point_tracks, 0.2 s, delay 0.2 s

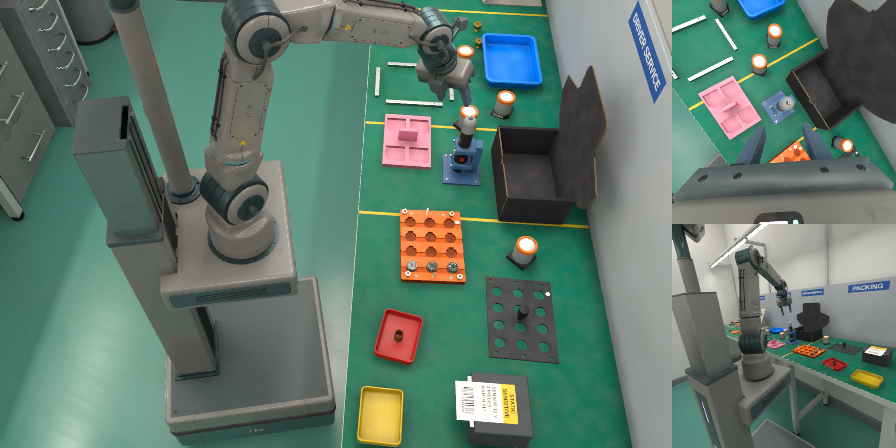R 262 -280 1366, 36 40 84, 82 30 -49, 52. Base. Camera 1229, 0 -58 -82
0: (441.2, 63.1, 1.265)
1: (438.4, 93.3, 1.384)
2: (468.1, 99.8, 1.348)
base: (0.000, 0.000, 0.000)

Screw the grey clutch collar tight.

0: (440.4, 63.3, 1.264)
1: (438.2, 93.3, 1.382)
2: (468.1, 99.2, 1.346)
